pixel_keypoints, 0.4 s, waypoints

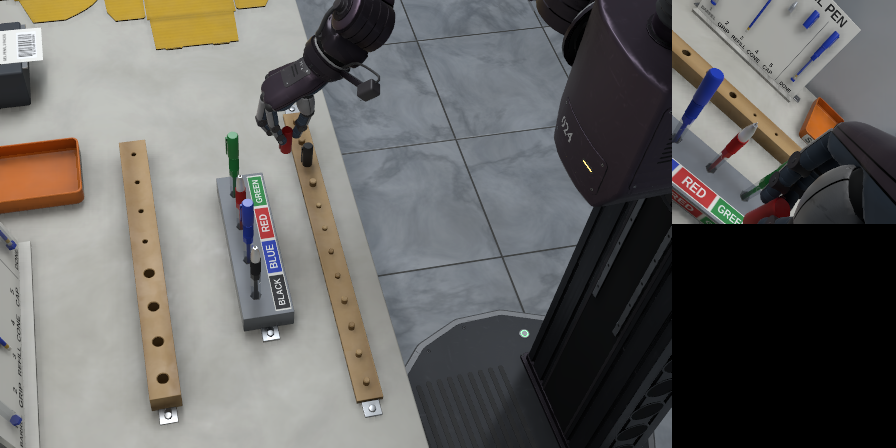R -68 -125 1316, -6 60 80, -97 14 -18, 9, tips 12 26 105, 21 46 106, 5 49 105, -8 35 51, -18 34 47. Base. Camera 1146, 6 -60 -80

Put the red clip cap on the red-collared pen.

R410280452419377455403379456t501506499i499496499m500498499r500500500l500500500 B500500500
